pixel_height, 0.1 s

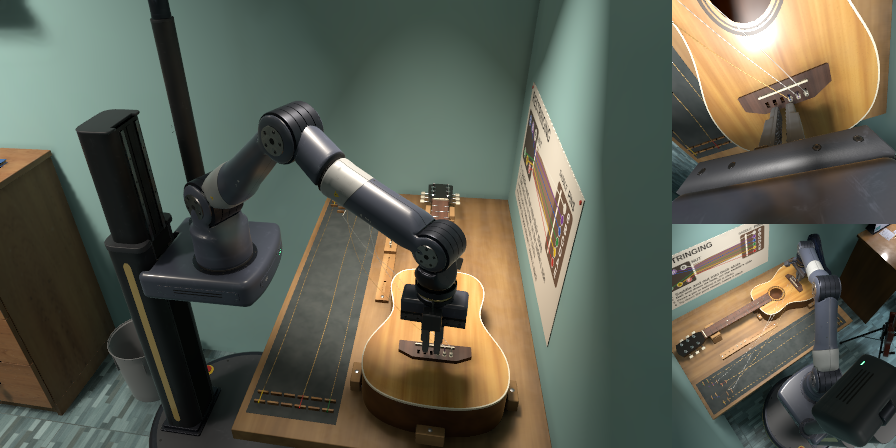R 145 700 669, 1 100 0, 96 -1 -27, 9. Base. Camera 816, -2 54 84, 100 4 0

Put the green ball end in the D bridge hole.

R421336134490498503504 B500500500
